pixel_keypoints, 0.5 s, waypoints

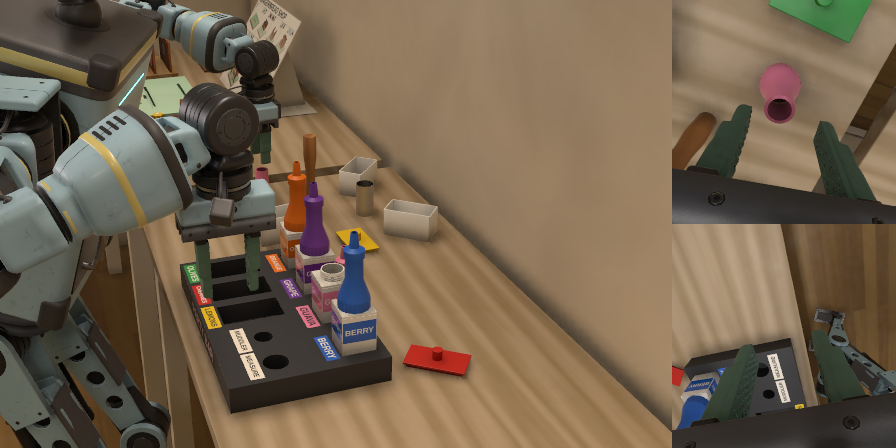R -129 71 1100, 1 90 43, -95 15 -29, 45. L -164 -154 1968, 0 90 44, -42 -40 81, 52. Base. Camera 829, -1 -90 -43

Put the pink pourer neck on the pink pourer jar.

R388450500 L424340507420409506431427506
